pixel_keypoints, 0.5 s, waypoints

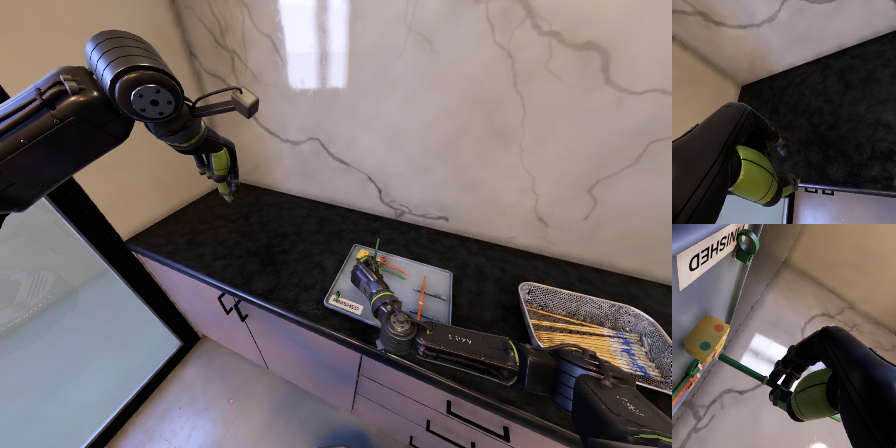R 107 112 643, 41 -44 80, -91 -28 31, 3, tips 15 37 124, 24 56 125, 6 55 126, -10 42 56, -22 42 51. L -205 -65 442, 0 79 62, 10 62 -78, 9, tips 15 -30 124, 16 -64 125, 6 -44 75, -10 -40 66, -22 -39 59. Base. Camera 607, 0 -78 -62

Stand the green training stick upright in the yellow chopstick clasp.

R522603509539562511534560507t501511497i499494498m500494497r500500500l500500500 L375354500394454505398445495i500499500m500500500r500500499l500500500 B500500500
